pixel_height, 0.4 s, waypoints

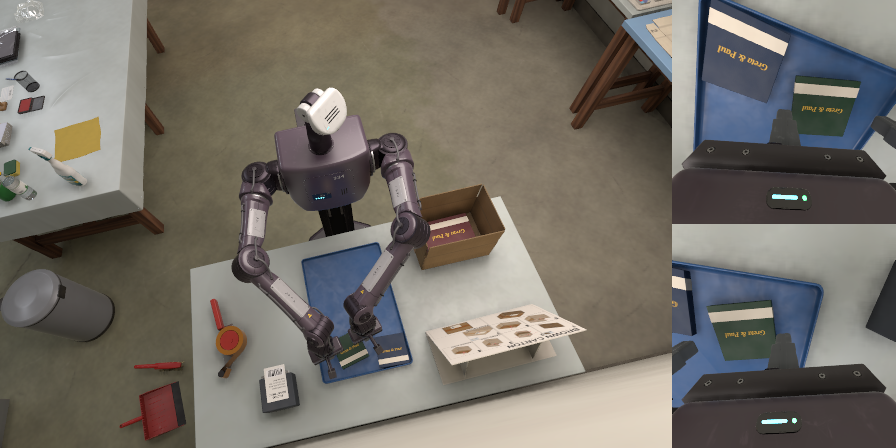R -164 1423 185, 5 100 -6, -91 2 -42, 0. L -34 1424 247, 1 100 -7, -90 -2 -43, 0. Base. Camera 1492, -9 89 45, 99 10 0

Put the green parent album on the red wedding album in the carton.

R332357021500500500500 L365339020500500500501 B500500500
